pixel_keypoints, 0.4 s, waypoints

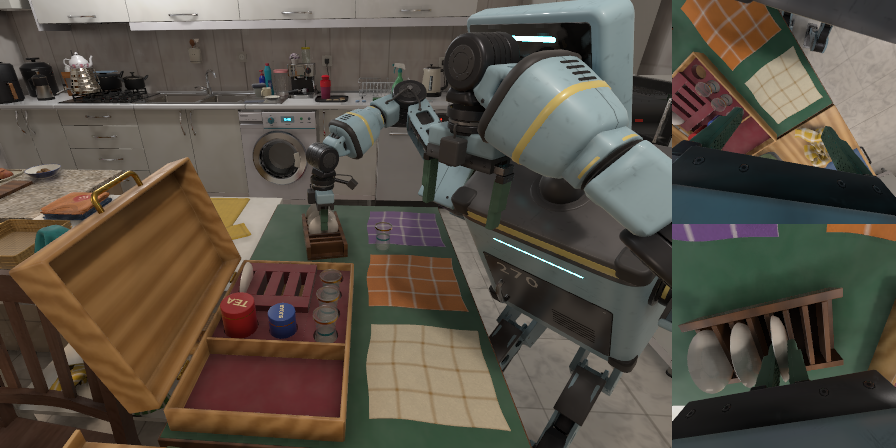R -37 2 1116, 0 88 47, 16 46 -87, 12. L 192 -27 585, 1 89 46, 59 37 -72, 110. Base. Camera 1386, -1 -89 -46

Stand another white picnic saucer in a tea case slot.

R486432489486486486488491493 L632358500 B500500500
